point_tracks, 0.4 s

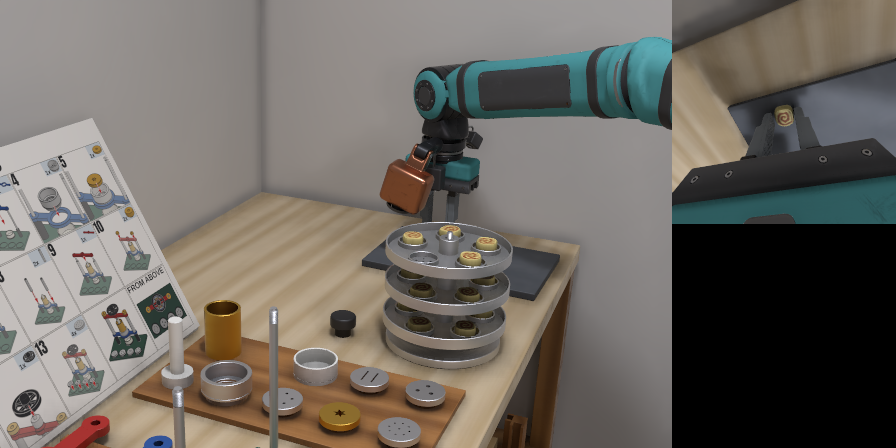R 167 6 1446, -2 94 35, 88 18 -44, 29. Camera 536, 2 -94 -35
0: (441.8, 156.0, 1.404)
1: (423.2, 223.9, 1.457)
2: (451.0, 229.5, 1.436)

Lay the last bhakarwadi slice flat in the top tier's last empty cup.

0: (442.1, 156.5, 1.404)
1: (424.7, 224.7, 1.456)
2: (450.2, 229.8, 1.436)
